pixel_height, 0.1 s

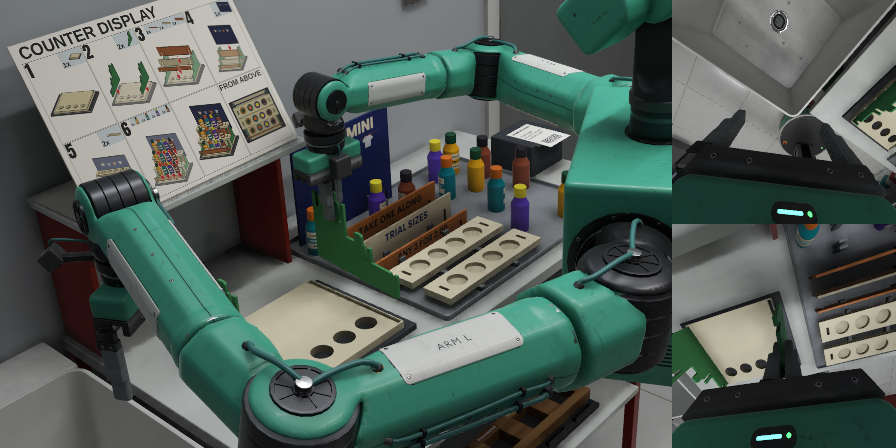R -67 762 1502, 1 100 0, 78 0 63, 5. L -284 680 979, 0 100 0, 32 0 95, 110. Base. Camera 939, -4 46 89, 100 8 0

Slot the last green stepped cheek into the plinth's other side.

R323225156500487501495 L146359259 B500500500
